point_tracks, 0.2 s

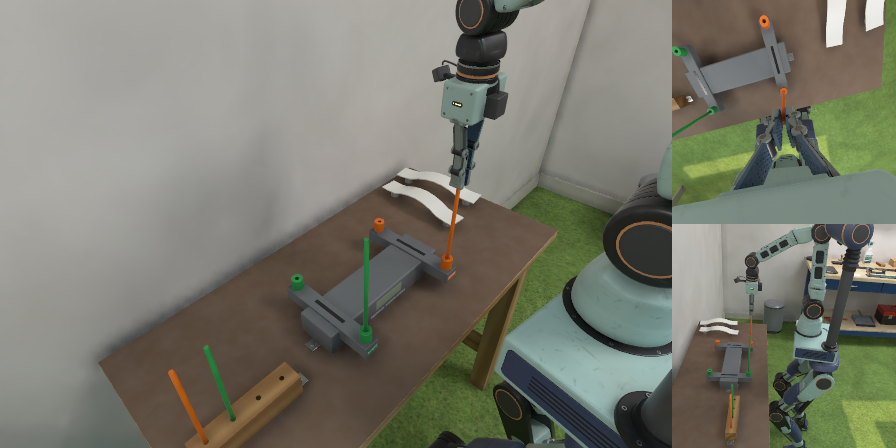R 230 -88 773, 4 79 61, 71 -46 54, 7. Base. Camera 704, -4 -79 -62
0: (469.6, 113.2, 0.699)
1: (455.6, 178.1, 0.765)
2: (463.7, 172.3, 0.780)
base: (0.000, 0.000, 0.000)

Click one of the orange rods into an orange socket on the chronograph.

0: (468.6, 119.4, 0.706)
1: (455.8, 182.4, 0.774)
2: (461.8, 178.1, 0.785)
